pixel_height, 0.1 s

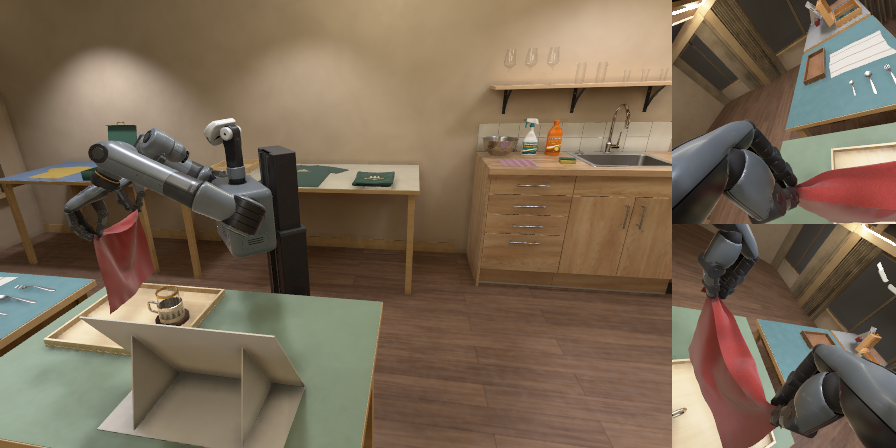R -648 361 1137, -2 100 0, -88 -2 -47, 0, tips 16 34 125, 24 48 124, 6 49 126, -13 47 121. L -653 358 925, -2 100 -1, 92 2 39, 0, tips 17 -30 123, 23 -45 123, 6 -46 124, -13 -48 121. Base. Camera 704, -1 36 93, 100 3 0

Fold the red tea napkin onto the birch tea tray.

R144215316501516499500t502512496i500496499m500497498r500500500 L094241320500516500500t501495499i500503500m500500500r500500500 B500500500
